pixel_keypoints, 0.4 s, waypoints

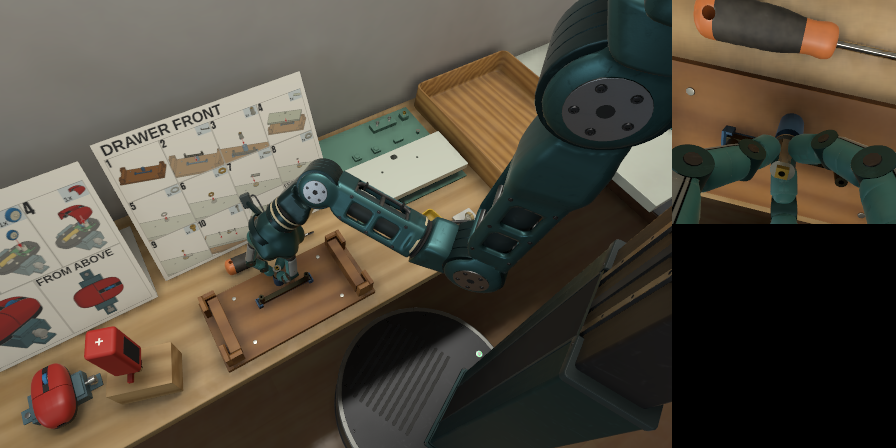R -115 88 844, -10 63 77, 98 -9 20, 9, tips 0 -12 151, 11 6 151, -12 7 151. Base. Camera 831, 3 -53 -85

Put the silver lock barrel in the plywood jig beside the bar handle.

R439511505434568504446566504t500519489i478487483m524485483 B500500500
